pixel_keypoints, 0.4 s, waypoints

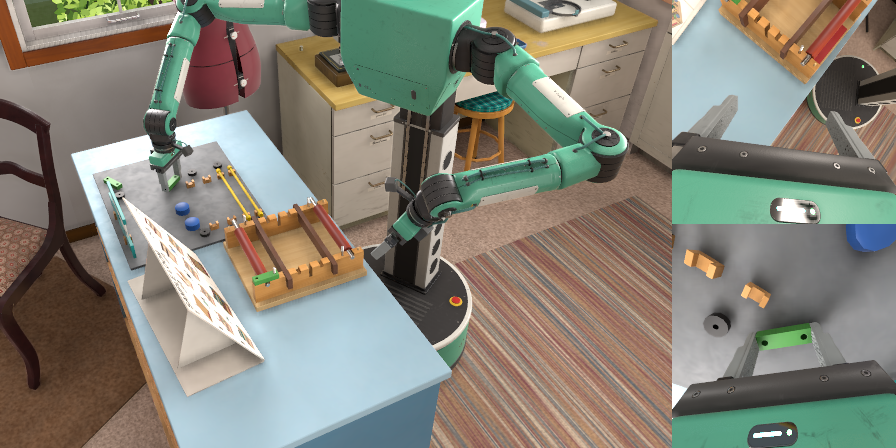R -502 -131 2058, 0 76 65, -36 61 -71, 63. L 126 34 1547, -43 45 78, 57 -54 62, 110. Base. Camera 1267, 0 -76 -65

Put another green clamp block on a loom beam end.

R339372471353412470339432474 L581485500
